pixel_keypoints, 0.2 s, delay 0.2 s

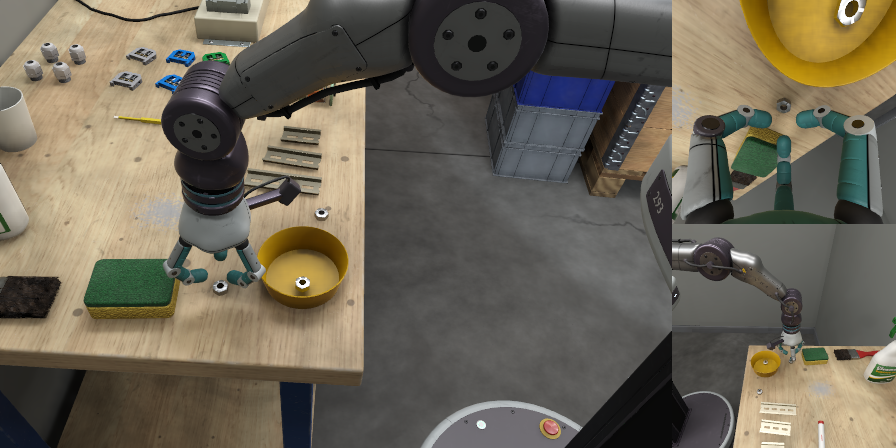R -136 56 635, -12 67 73, 3 74 -67, 27, tips 0 -20 111, 17 10 111, -17 10 111. Camera 544, 5 -68 -73

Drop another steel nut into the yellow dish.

R380467508386551507381598507t500500500i500500500m500500500
